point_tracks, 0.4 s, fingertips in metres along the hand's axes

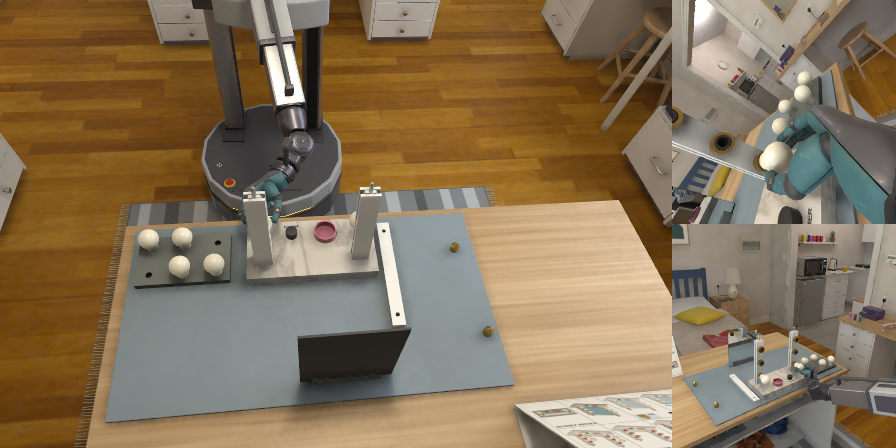R -172 -7 1062, 17 85 -51, -98 21 3, 41, tips 15 16 122, 24 73 123, 6 73 123, -8 29 65, -17 31 56. Base. Camera 973, 5 -56 -83
0: (255.8, 178.2, 1.123)
1: (273.0, 217.0, 1.061)
2: (247.0, 222.7, 1.063)
3 thumb: (0.015, 0.016, 0.122)
4 index: (0.024, 0.073, 0.123)
5 middle: (0.006, 0.073, 0.123)
6 ring: (-0.008, 0.029, 0.065)
7 little: (-0.017, 0.031, 0.056)
base: (0.000, 0.000, 0.000)

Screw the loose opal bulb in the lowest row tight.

0: (258.3, 172.3, 1.127)
1: (273.7, 217.9, 1.088)
2: (246.1, 211.2, 1.048)
3 thumb: (0.014, 0.014, 0.122)
4 index: (0.024, 0.081, 0.123)
5 middle: (0.006, 0.080, 0.123)
6 ring: (-0.009, 0.030, 0.075)
7 little: (-0.018, 0.031, 0.066)
